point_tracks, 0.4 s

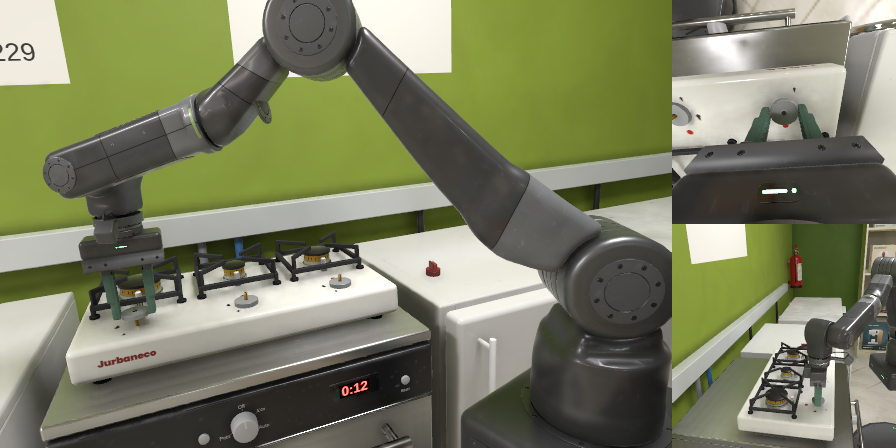R -320 133 695, 6 97 23, -93 14 -34, 40. Base. Camera 1215, -7 -97 -23
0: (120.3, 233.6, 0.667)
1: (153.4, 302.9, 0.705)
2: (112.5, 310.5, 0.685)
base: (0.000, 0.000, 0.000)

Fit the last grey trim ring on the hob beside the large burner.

0: (122.2, 244.1, 0.671)
1: (151.7, 313.2, 0.706)
2: (117.9, 319.7, 0.690)
